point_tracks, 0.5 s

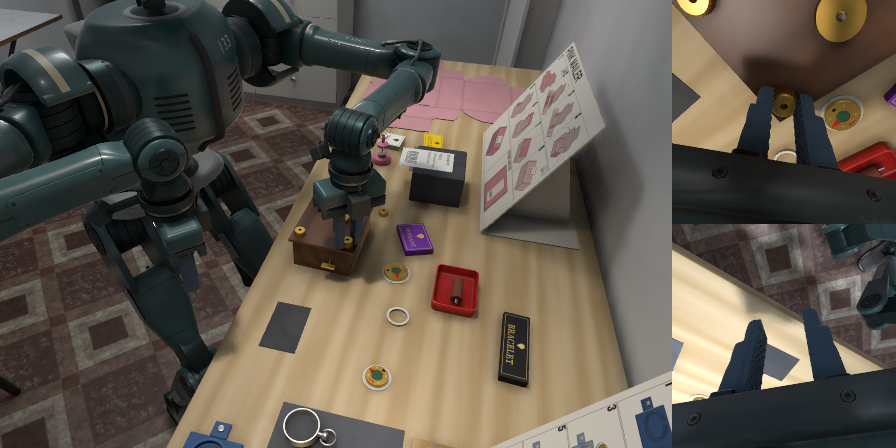R -217 73 714, -2 77 64, -52 -55 65, 31. L 20 25 857, -2 77 63, 92 -24 32, 18. Base. Camera 646, 2 -77 -63
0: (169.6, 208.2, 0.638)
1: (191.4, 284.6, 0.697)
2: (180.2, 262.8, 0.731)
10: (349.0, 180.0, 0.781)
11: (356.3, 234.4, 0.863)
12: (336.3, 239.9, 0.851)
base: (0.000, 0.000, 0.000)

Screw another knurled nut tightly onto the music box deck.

0: (169.6, 208.1, 0.637)
1: (191.4, 284.6, 0.697)
2: (180.2, 262.7, 0.731)
10: (348.9, 179.9, 0.781)
11: (354.4, 238.5, 0.854)
12: (338.4, 235.7, 0.859)
